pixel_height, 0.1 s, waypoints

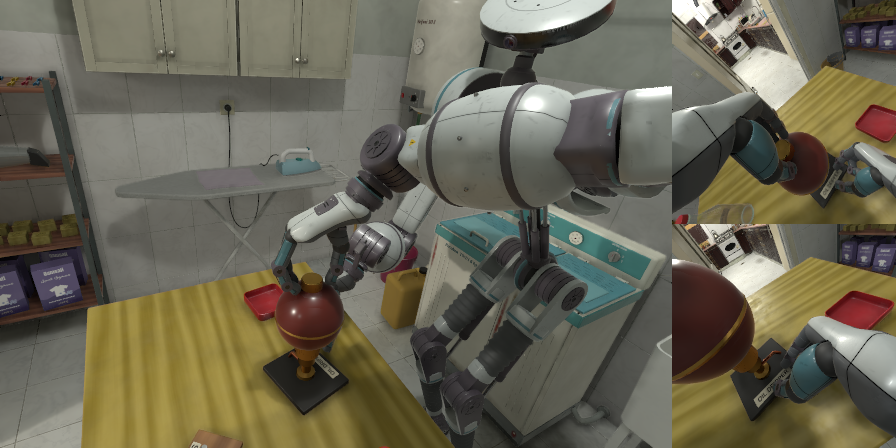R 10 604 610, 5 64 -76, -95 26 16, 13, tips 22 35 154, 23 81 155, 9 54 93. L -8 391 552, 2 100 -2, 96 -1 27, 46, tips 21 -25 153, 30 -91 154, 6 -91 155. Camera 639, 4 45 89, 100 -9 0

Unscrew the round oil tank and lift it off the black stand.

R315350012504500495515t500500500i489530500m500500500 L309277246502541500501t500501500i500499500m501499499
